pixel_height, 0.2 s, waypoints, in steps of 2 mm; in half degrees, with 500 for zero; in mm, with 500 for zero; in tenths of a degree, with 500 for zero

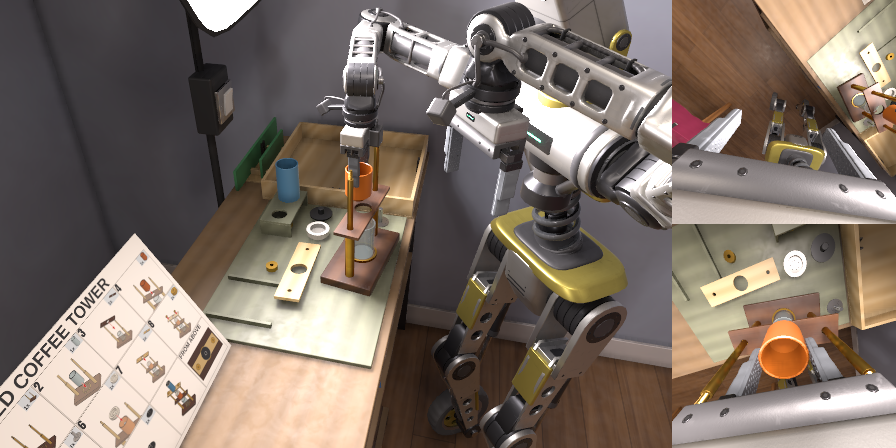R 44 615 997, 0 100 0, 32 0 95, 57. L 190 417 645, 0 100 0, -37 0 93, 110. Base. Camera 1664, 0 60 80, 100 1 0

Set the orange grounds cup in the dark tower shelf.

R363175523500507500495 L474183624 B500500500
